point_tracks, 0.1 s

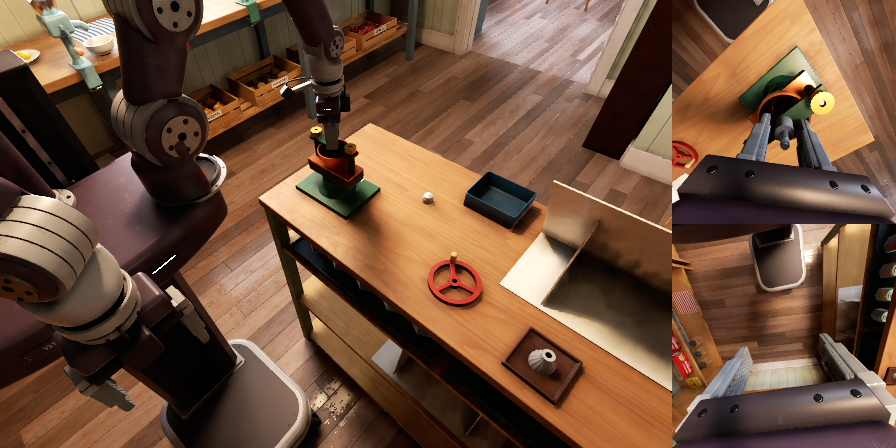R -210 167 446, 7 66 75, 66 -59 46, 94. L -8 -205 882, 7 65 75, 4 -76 65, 38. Base. Camera 693, -7 -66 -75
0: (108.4, 313.7, 0.356)
1: (116.6, 400.0, 0.419)
2: (200.1, 327.4, 0.472)
10: (327.3, 90.7, 0.792)
11: (332.2, 129.9, 0.901)
12: (331.1, 144.7, 0.863)
base: (0.000, 0.000, 0.000)

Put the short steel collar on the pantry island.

0: (108.7, 313.7, 0.356)
1: (117.0, 399.9, 0.419)
2: (200.3, 327.3, 0.472)
10: (327.1, 90.6, 0.792)
11: (331.6, 134.5, 0.889)
12: (331.2, 139.6, 0.876)
